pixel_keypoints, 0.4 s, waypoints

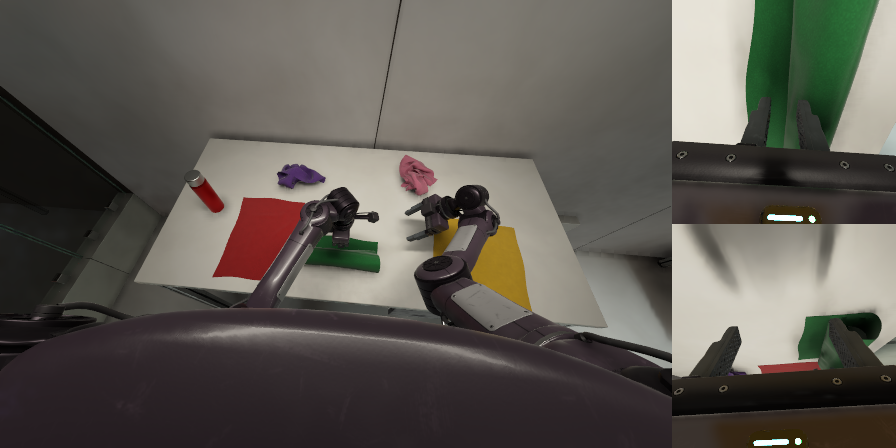R 250 4 782, -57 37 74, -9 86 -50, 90. L 18 53 760, 1 50 87, -8 87 -49, 26. Base. Head 5 60. Camera 1640, 0 -50 -87

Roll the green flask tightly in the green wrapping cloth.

R605479500571480500574522500 L505500500504537501505517500 B500500500 E501500
